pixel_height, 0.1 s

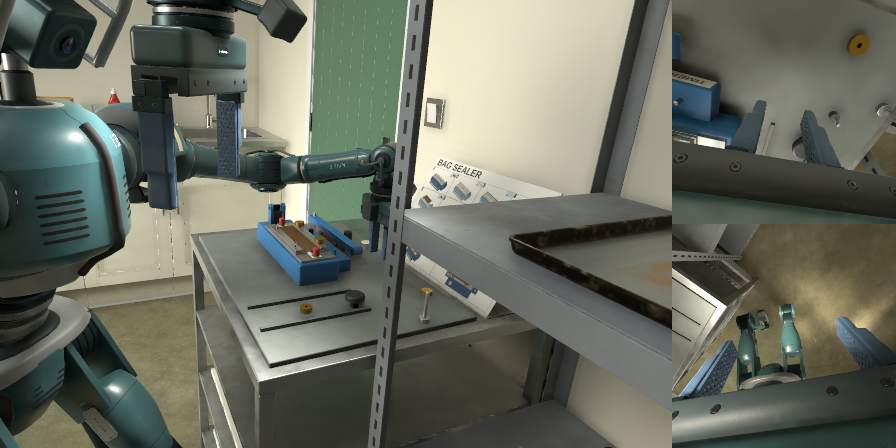R -116 98 408, 0 100 0, -21 0 -98, 110. L 118 377 970, -1 100 0, 49 0 -87, 40. Base. Camera 481, 2 31 95, 100 -5 0

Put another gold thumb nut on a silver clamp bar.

L394257091501482499500
